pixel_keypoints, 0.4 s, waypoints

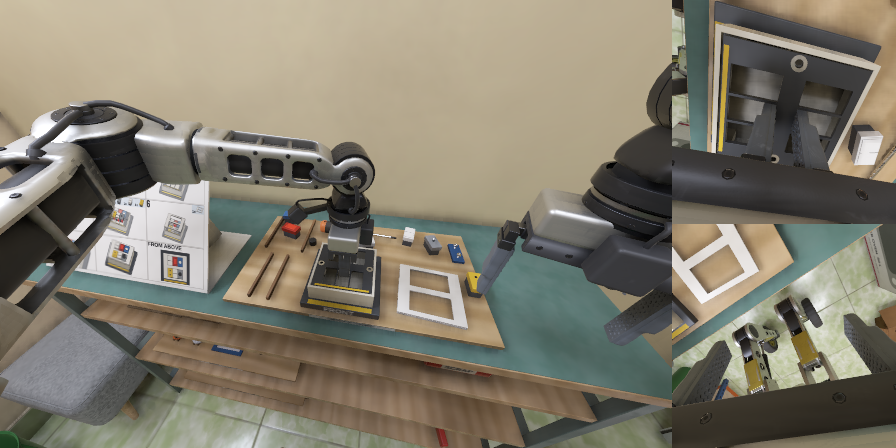R 234 89 249, 0 79 61, 87 30 -39, 110. L 19 84 450, -1 79 62, 18 -61 78, 17. Base. Camera 1204, 0 -79 -61

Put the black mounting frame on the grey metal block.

R748458715658563601716592724 L511479475510539493506569464 B500500500
